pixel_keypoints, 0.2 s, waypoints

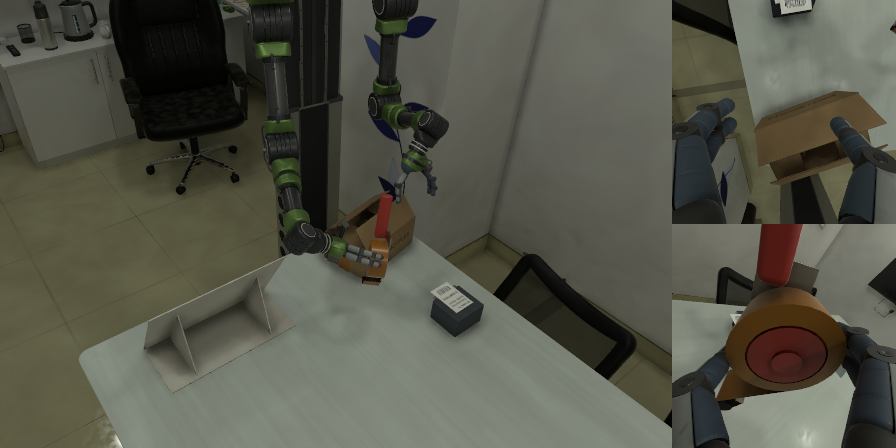R 114 100 1680, 96 28 3, 3 4 -100, 98, tips 0 -57 145, 12 58 147, -12 59 147. L 260 -95 1886, 8 90 44, -91 24 -33, 105, tips 0 62 146, 12 -61 146, -12 -61 146. Base. Camera 2131, 2 -78 -62

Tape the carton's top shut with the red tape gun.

R505516504547531481537553496t500537497i500467499m500468499 L575393510557448514593441502t500500500i500500500m500500500 B500500500
